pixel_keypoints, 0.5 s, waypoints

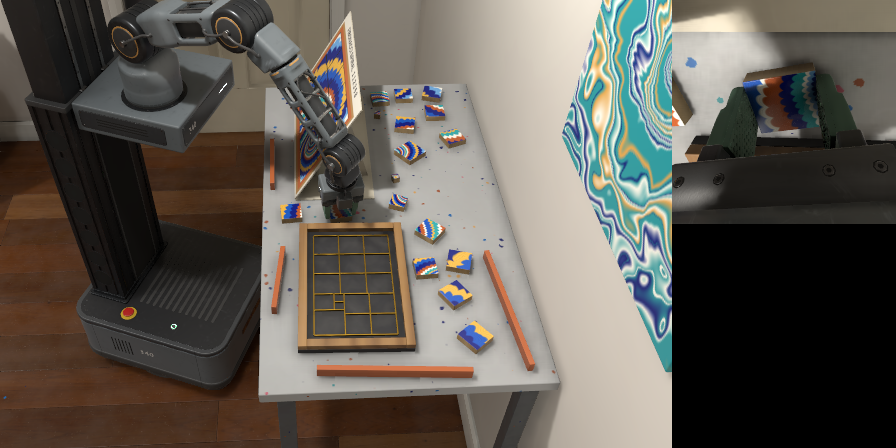R 8 -38 1668, -5 58 81, 98 -15 16, 50. Base. Camera 2007, 1 -70 -71

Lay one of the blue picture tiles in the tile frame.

R503416471488467476516465471
